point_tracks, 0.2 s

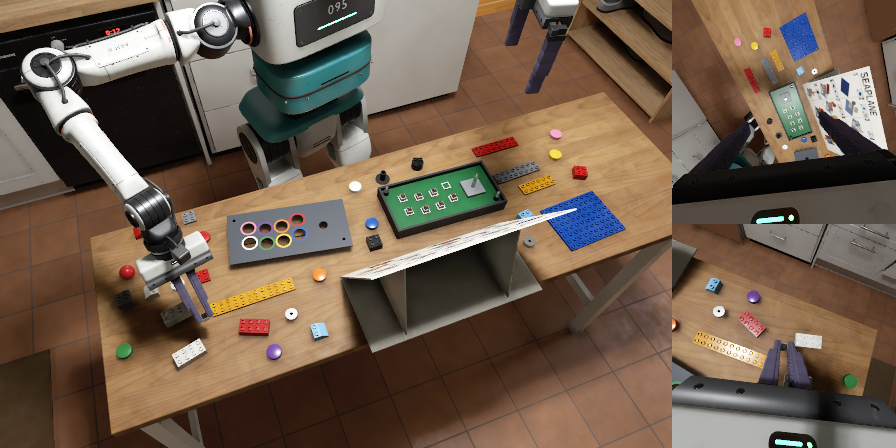R -273 182 1034, 23 80 55, -84 45 -31, 13. L 356 -309 964, 1 55 83, 8 83 -55, 128. Base. Camera 1046, -1 -55 -83
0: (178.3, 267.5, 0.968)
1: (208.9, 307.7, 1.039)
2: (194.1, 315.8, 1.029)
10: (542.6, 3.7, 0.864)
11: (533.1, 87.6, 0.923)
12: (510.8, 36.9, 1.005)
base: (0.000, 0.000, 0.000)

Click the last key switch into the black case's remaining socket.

0: (199.3, 250.2, 0.987)
1: (228.0, 290.0, 1.059)
2: (219.9, 295.6, 1.052)
10: (542.4, 3.7, 0.864)
11: (533.0, 87.6, 0.923)
12: (510.7, 37.0, 1.005)
